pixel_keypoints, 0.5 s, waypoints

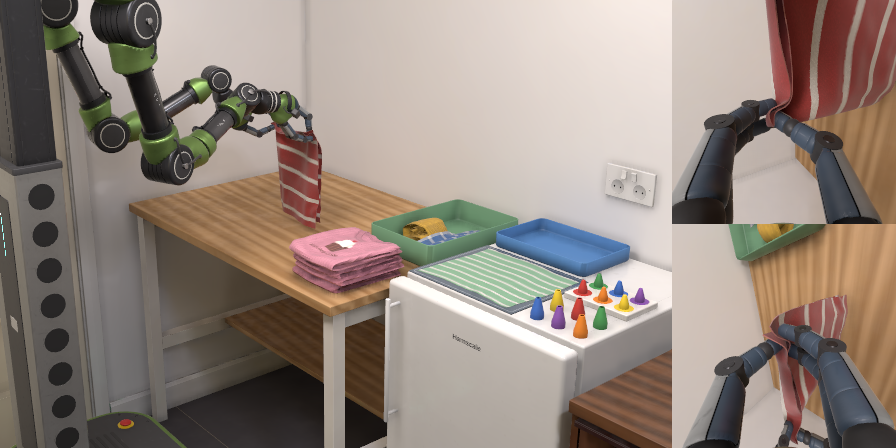R -82 -253 2724, 56 61 56, -61 76 -22, 0, tips 0 -6 145, 12 2 147, -12 4 147. L -187 -287 2854, 83 29 48, -40 91 14, 0, tips 0 -7 141, 12 -16 147, -12 -21 144. Base. Camera 956, 0 -94 -33

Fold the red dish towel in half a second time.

R436370502464407502459415502t500532477i500473483m500475485 L395372502427401502429392502t500485491i500523490m500505498
